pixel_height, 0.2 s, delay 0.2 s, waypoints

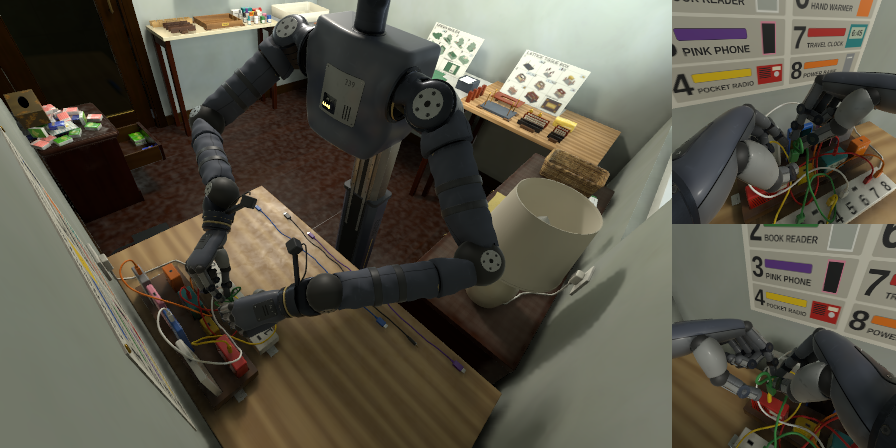R -167 620 360, 40 78 -48, -56 -21 -80, 0, tips 15 40 125, 16 56 126, 7 44 67, -10 42 60, -22 40 54. L -143 635 346, -51 75 42, 77 19 61, 14, tips 15 -26 124, 15 -67 125, 6 -44 74, -10 -40 66, -21 -39 59. Base. Camera 856, 9 72 69, 99 -12 0

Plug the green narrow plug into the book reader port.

R222293237501501500501t501507498i501494498m500500499r500500499l501500499 L232301215499502502489t500493500i500509500m501500499r500500499l501500500 B500500499
